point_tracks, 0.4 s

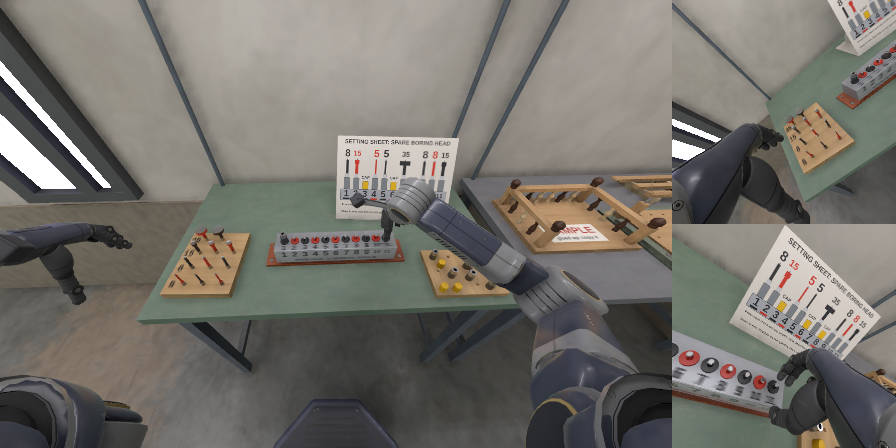R 145 20 647, -1 70 71, 19 -70 69, 36, tips 15 21 124, 24 72 125, 6 72 125, -10 40 66, -22 39 60. L -439 83 421, 0 70 72, 0 72 -70, 96, tips 15 12 123, 21 -106 124, 4 -106 125, -13 -107 122, -28 -104 102. Base. Head 0 46. Camera 615, 0 -70 -72
0: (393.3, 197.5, 0.561)
1: (384.8, 237.2, 0.628)
2: (385.5, 223.1, 0.667)
3: (0.015, 0.021, 0.124)
4: (0.024, 0.072, 0.125)
5: (0.006, 0.072, 0.125)
6: (-0.010, 0.040, 0.066)
7: (-0.022, 0.039, 0.060)
10: (41.9, 222.6, 0.335)
11: (77.0, 296.4, 0.381)
12: (122.1, 243.2, 0.462)
13: (0.015, 0.012, 0.123)
14: (0.021, -0.106, 0.124)
15: (0.004, -0.106, 0.125)
16: (-0.013, -0.107, 0.122)
17: (-0.028, -0.104, 0.102)
base: (0.000, 0.000, 0.000)
head: (-0.003, 0.798)

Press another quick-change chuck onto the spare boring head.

0: (433.3, 199.6, 0.560)
1: (419.8, 239.0, 0.627)
2: (420.6, 225.1, 0.665)
5: (0.007, 0.072, 0.125)
10: (42.2, 222.5, 0.335)
11: (77.2, 296.3, 0.381)
12: (122.2, 243.1, 0.462)
head: (-0.004, 0.799)
